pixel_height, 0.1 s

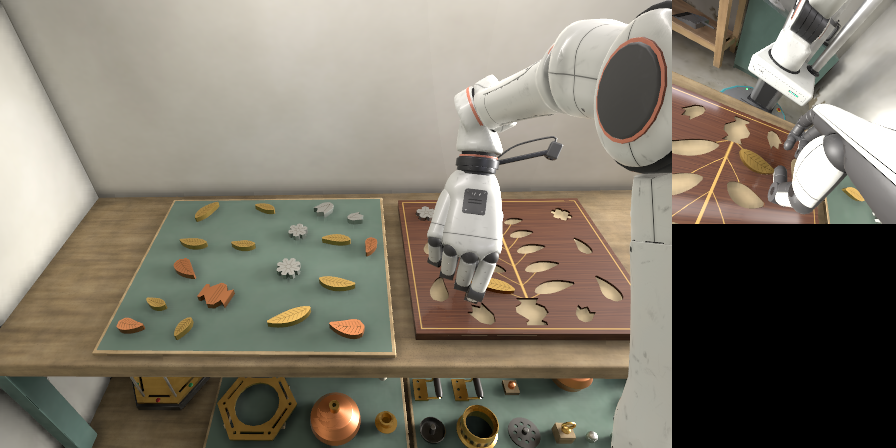R 216 560 496, 3 100 3, -28 4 -96, 20, tips 24 38 154, 24 95 156, 9 63 101, -14 57 88, -31 57 80. Base. Camera 605, -2 65 76, 100 4 0

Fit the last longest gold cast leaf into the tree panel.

R437284049499484501498t500501500i500500500m500499503r500501504l500500502 B500500500
